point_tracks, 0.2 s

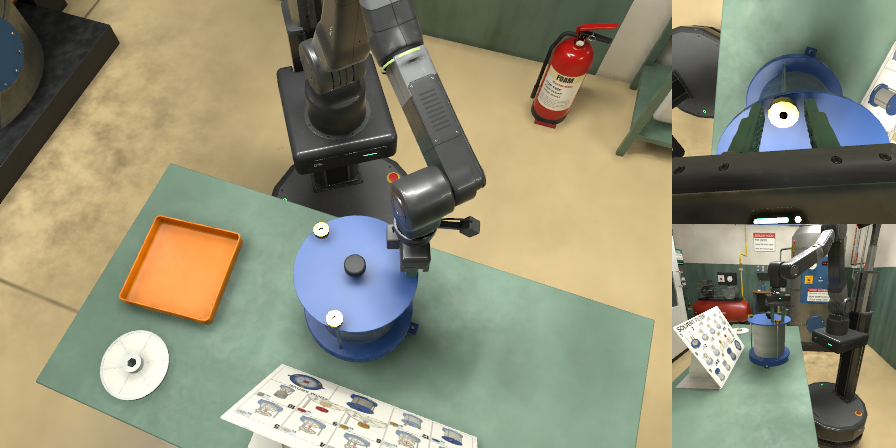R 136 63 998, 6 45 89, -2 89 -45, 41. Base. Camera 1170, -6 -45 -89
0: (413.5, 228.8, 0.891)
1: (408.5, 242.5, 1.012)
2: (410.0, 273.3, 0.984)
base: (0.000, 0.000, 0.000)

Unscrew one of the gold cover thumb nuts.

0: (413.4, 228.6, 0.891)
1: (412.5, 249.1, 1.005)
2: (405.8, 266.0, 0.991)
